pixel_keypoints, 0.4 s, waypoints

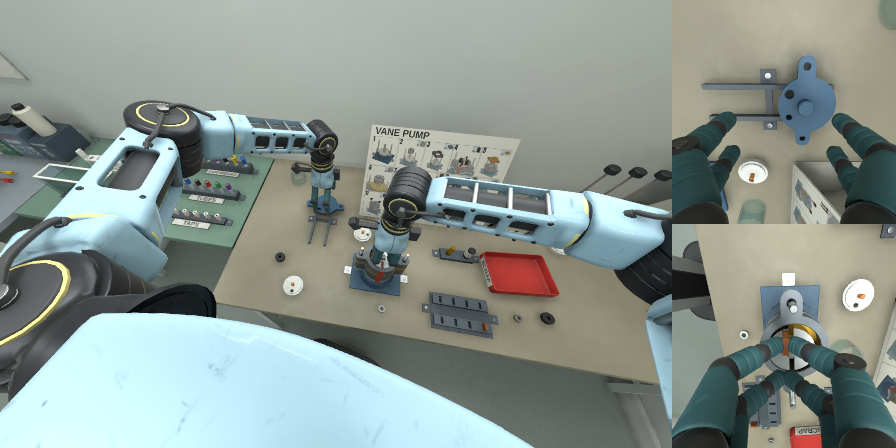R 115 73 547, -1 55 84, 18 -82 54, 0, tips 19 -6 130, 19 10 130, -19 6 130, -19 -5 130. L -37 -87 727, 0 55 84, 17 -83 54, 88, tips 18 52 131, 19 -52 131, -19 -53 131, -19 52 131. Base. Head 21 57. Camera 1445, 0 -54 -84

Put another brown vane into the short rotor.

R556507512544549511545538510t500514493i500478488m500479488r500520487 L486418501491440504484480495i500500500m500500500r500500500 B500500500
